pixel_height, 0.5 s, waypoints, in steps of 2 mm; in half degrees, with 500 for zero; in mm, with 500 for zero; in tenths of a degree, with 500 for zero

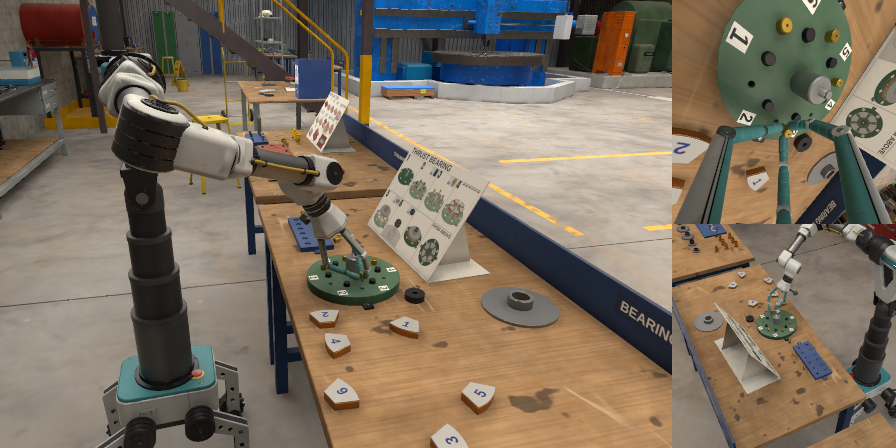R 66 552 1065, 47 87 15, 84 -50 23, 11, tips 0 -9 198, 12 6 199, -12 6 199. Base. Camera 1434, 1 37 93, 100 -1 0

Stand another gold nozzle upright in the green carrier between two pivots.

R359278435499499499489t500503499i488496496m512496496 B500500500
